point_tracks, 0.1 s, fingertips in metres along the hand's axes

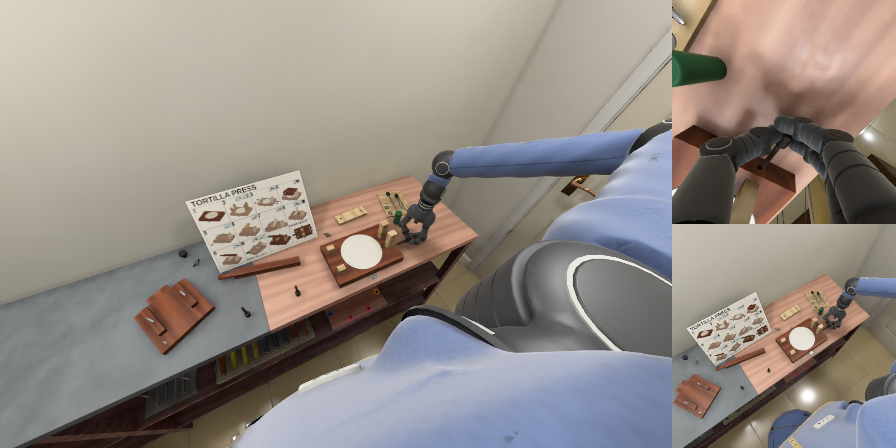R 326 56 986, -9 69 71, 79 49 -37, 0, tips 0 -13 175, 15 -3 172, -15 17 179. Base. Head -30 49. Camera 1701, 0 -66 -76
0: (418.8, 216.2, 0.901)
1: (407.0, 234.6, 0.990)
2: (411.2, 236.9, 0.983)
3 thumb: (0.000, -0.013, 0.175)
4 index: (0.015, -0.003, 0.172)
5 middle: (-0.015, 0.017, 0.179)
base: (0.000, 0.000, 0.000)
head: (-0.520, 0.850)

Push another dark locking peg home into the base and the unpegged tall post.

0: (417.3, 218.3, 0.906)
1: (405.7, 236.2, 0.996)
2: (409.8, 238.6, 0.989)
3 thumb: (0.000, 0.009, 0.163)
4 index: (0.015, -0.011, 0.168)
5 middle: (-0.015, -0.013, 0.164)
